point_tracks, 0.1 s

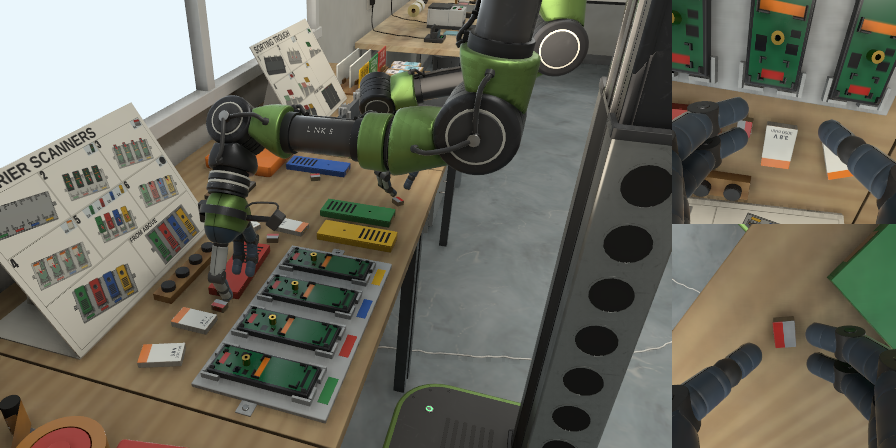R 145 -88 1262, 0 85 52, -86 26 -43, 30, tips 0 -24 145, 12 23 146, -12 23 146. L -158 86 856, 0 86 51, -24 50 -83, 48, tips 0 33 145, 12 -32 147, -12 -32 146. Base. Camera 623, 0 -86 -52
0: (401.2, 136.1, 1.200)
1: (406.7, 182.4, 1.273)
2: (389.1, 187.5, 1.252)
3: (0.000, -0.024, 0.145)
4: (0.012, 0.023, 0.146)
5: (-0.012, 0.023, 0.146)
10: (226.1, 211.3, 0.794)
11: (225.2, 291.1, 0.828)
12: (242.2, 265.8, 0.884)
13: (0.000, 0.033, 0.145)
14: (0.012, -0.032, 0.147)
15: (-0.012, -0.032, 0.146)
base: (0.000, 0.000, 0.000)

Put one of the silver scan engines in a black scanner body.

0: (400.4, 143.1, 1.208)
1: (404.9, 188.9, 1.280)
2: (389.5, 193.5, 1.261)
3: (0.000, -0.019, 0.144)
4: (0.012, 0.020, 0.145)
5: (-0.012, 0.020, 0.145)
10: (226.1, 210.8, 0.795)
11: (227.4, 287.7, 0.834)
12: (240.4, 267.9, 0.878)
13: (0.000, 0.026, 0.145)
14: (0.012, -0.025, 0.147)
15: (-0.012, -0.024, 0.146)
